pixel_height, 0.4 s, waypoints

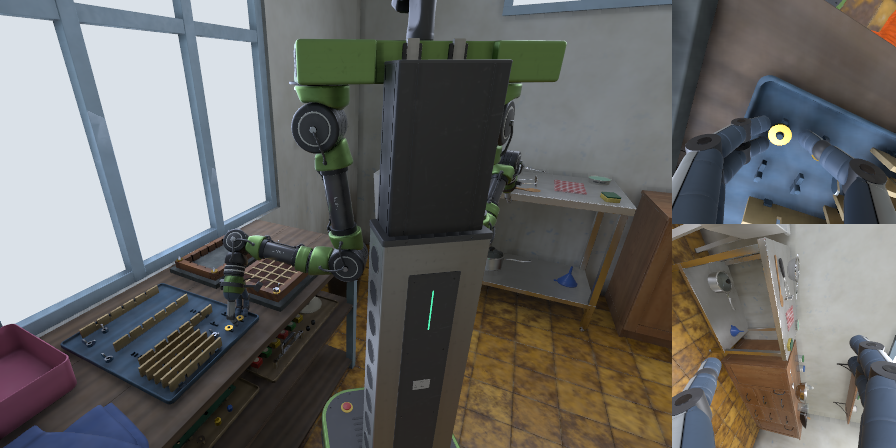R 727 415 1352, 60 28 75, 18 -96 22, 126, tips 0 -75 146, 12 74 147, -12 74 147. L -309 695 865, 0 100 0, -10 0 -99, 28, tips 0 23 145, 12 -22 147, -12 -22 147. Base. Camera 721, 0 40 92, 100 1 0

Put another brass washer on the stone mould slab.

R513182306i500500500m500500500 L238317022500500500492t500496500i500505500m500505500 B500500500
